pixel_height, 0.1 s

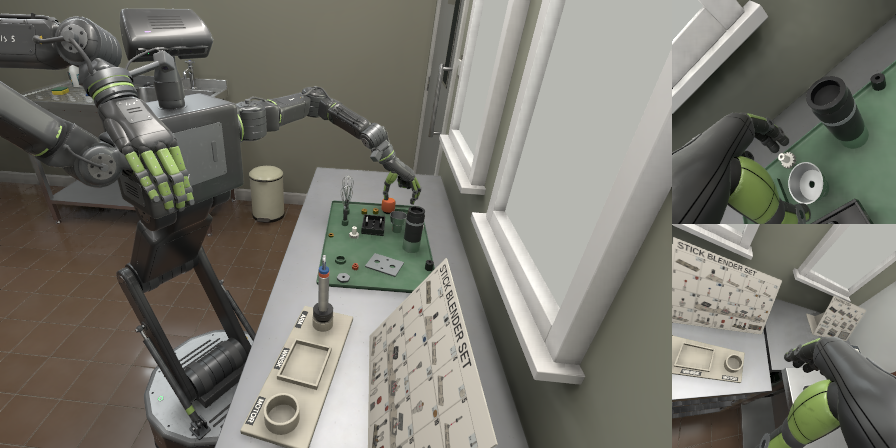R -263 278 567, 0 100 0, 78 0 -63, 96, tips 15 -12 123, 21 106 124, 4 106 125, -13 107 122, -28 104 102. L 230 585 1167, 0 100 0, -98 0 18, 70, tips 15 -4 124, 24 -90 125, 6 -89 126, -10 -40 66, -21 -39 60. Base. Camera 721, 2 51 86, 100 -3 0

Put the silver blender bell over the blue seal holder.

R163187443 L399204108500500500499t500500500i500500500m500500500l500500500 B500500500
